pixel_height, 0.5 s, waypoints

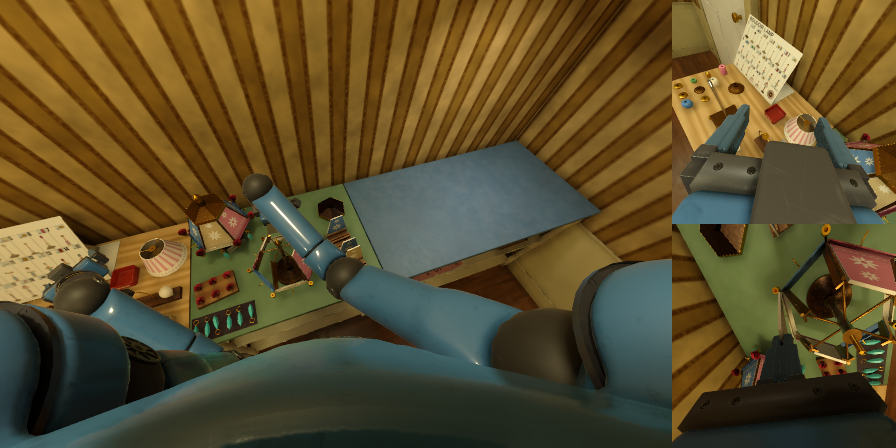R -214 655 436, -6 98 21, 21 22 -95, 3. L -667 548 207, -79 46 42, 47 -1 88, 94. Base. Camera 934, 0 84 54, 100 0 0

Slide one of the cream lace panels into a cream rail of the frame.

R272222267499489498497 L075270387 B500500500
